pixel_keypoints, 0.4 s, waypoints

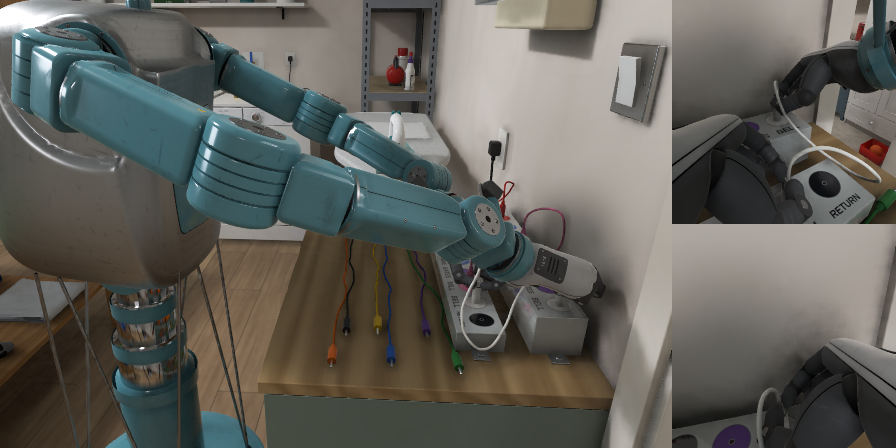R 327 98 711, 39 43 81, 84 19 -50, 0, tips 23 36 107, 19 55 107, 7 44 64. L 221 106 772, -19 92 -33, -95 -9 28, 0, tips 25 -37 107, 20 -55 109, 6 -44 64. Base. Camera 436, 0 -93 -37

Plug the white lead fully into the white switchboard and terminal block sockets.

R724552499714595504738604495t493492499i498511500m499499510 L647492500629595503650600498t491511501i498489499m500501511 B500500500
